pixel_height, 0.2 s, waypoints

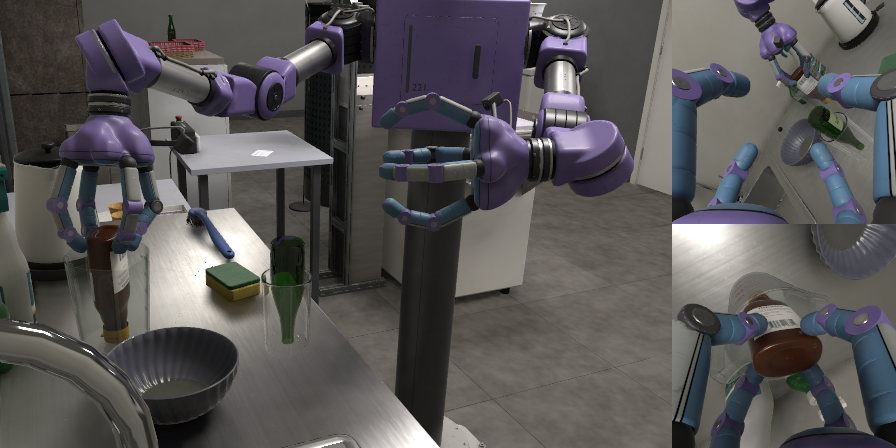R -326 357 892, 0 95 -31, -71 -22 -67, 56, tips 0 -36 179, 36 0 178, -1 39 178, -38 0 179. L 86 231 885, -99 8 10, 11 10 99, 96, tips 0 58 179, 58 0 179, 0 -58 179, -58 0 179. Camera 522, 1 34 94, 100 -2 0

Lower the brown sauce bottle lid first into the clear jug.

R107238166500500500485t499515493i484505493m504480492r521495491 L393163291500500500499t500500500i500500500m500499500r500500500
